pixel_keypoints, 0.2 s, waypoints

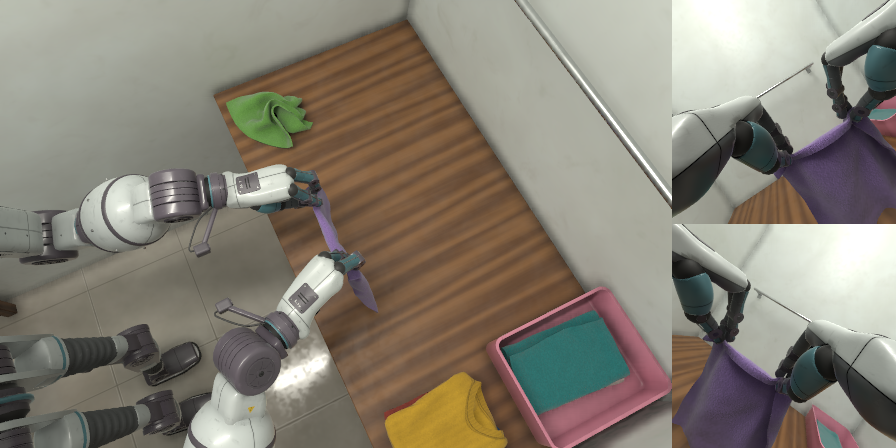R 16 74 882, 48 -19 86, 55 -70 -46, 2, tips 20 43 153, 29 63 155, 6 67 156. L -47 -49 924, 64 11 76, -73 38 56, 0, tips 20 -47 154, 30 -63 155, 5 -59 154. Base. Camera 1148, 0 -33 -94

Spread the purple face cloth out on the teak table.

R460594495491573497496564501t505533487i499477489m501487493 L415453494456474500465466498t505466485i498524489m502508495
